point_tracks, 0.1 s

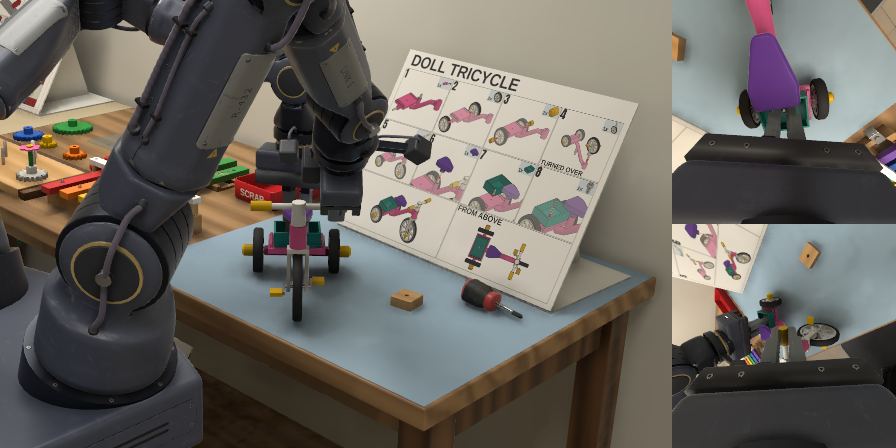R 0 -23 1348, -5 48 87, 1 87 -48, 11. L -55 10 1523, -3 93 36, -98 -11 18, 8. Base. Camera 618, 3 -93 -36
0: (340.6, 153.0, 1.243)
1: (335.2, 194.1, 1.356)
2: (335.5, 216.0, 1.340)
10: (297.7, 148.7, 1.480)
11: (286.4, 229.1, 1.526)
12: (305.5, 231.2, 1.521)
base: (0.000, 0.000, 0.000)

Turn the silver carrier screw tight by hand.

0: (340.7, 152.9, 1.243)
1: (335.2, 198.0, 1.353)
2: (335.4, 211.9, 1.343)
10: (297.4, 148.8, 1.480)
11: (290.4, 228.3, 1.529)
12: (300.9, 232.0, 1.517)
